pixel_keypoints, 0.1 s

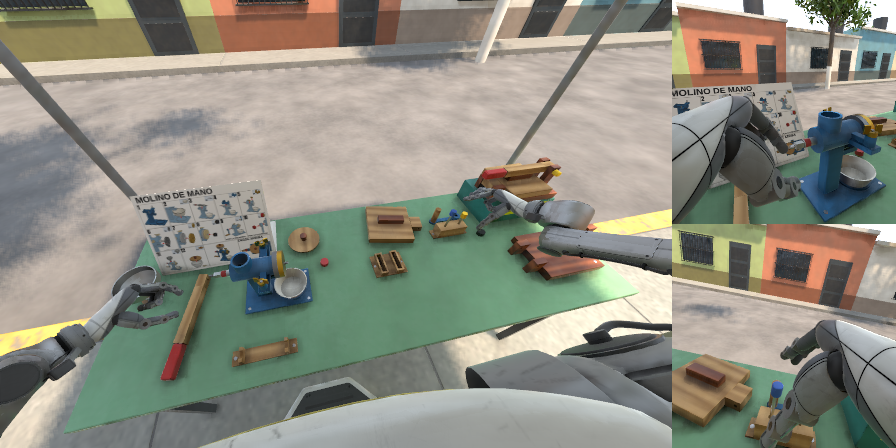R 478 -42 773, -50 38 78, -7 -92 40, 94, tips 9 -5 135, 25 105 137, 7 107 135, -11 43 71. L -401 196 555, 62 25 74, 6 93 -36, 20, tips 14 -25 134, 17 -76 135, 7 -47 80, -10 -43 71. Base. Head -12 49. Camera 759, 0 -66 -75

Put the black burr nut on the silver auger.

R677462525646507526639470530t501506499i500496498m500490500r500500500 L272618500337631498340602502t500500500i500500500m500500500r500500500 E500500
